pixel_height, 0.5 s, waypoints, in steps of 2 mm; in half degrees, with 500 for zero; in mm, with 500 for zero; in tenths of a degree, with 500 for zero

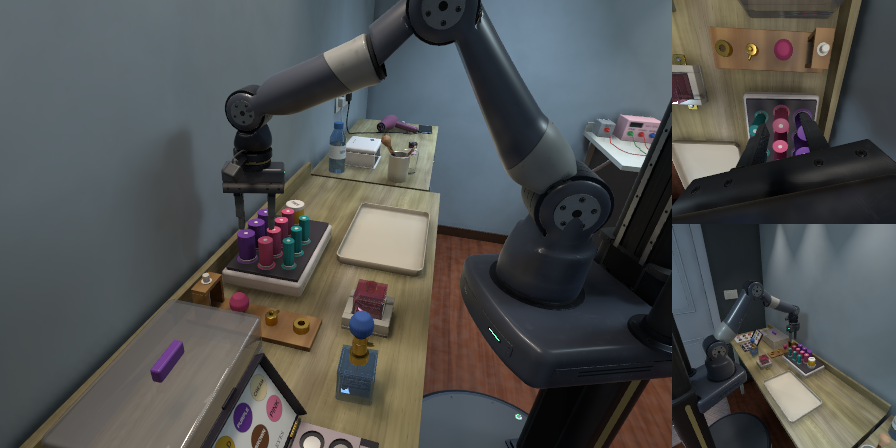R -142 380 694, -1 100 0, -100 -1 -8, 46. Base. Camera 1344, 2 48 88, 100 -4 0

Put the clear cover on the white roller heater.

R204277482500521500497 B500500500
